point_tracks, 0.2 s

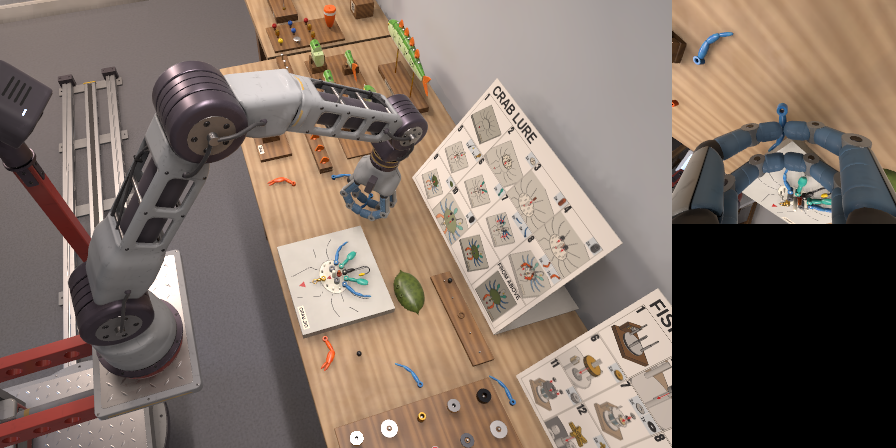R 60 -33 1103, -23 61 76, 87 48 -11, 1, tips 18 -9 130, 18 8 131, -18 6 131, -18 -6 130. Camera 929, 1 -58 -82
0: (378.3, 170.8, 1.011)
1: (357.9, 205.9, 1.104)
2: (366.3, 210.4, 1.102)
3: (0.018, -0.009, 0.130)
4: (0.018, 0.008, 0.131)
5: (-0.018, 0.006, 0.131)
6: (-0.018, -0.006, 0.130)

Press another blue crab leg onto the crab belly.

0: (367.6, 182.2, 0.993)
1: (348.6, 211.3, 1.094)
2: (354.0, 218.2, 1.088)
3: (0.018, -0.005, 0.128)
4: (0.018, 0.002, 0.128)
5: (-0.018, 0.000, 0.128)
6: (-0.018, 0.000, 0.128)
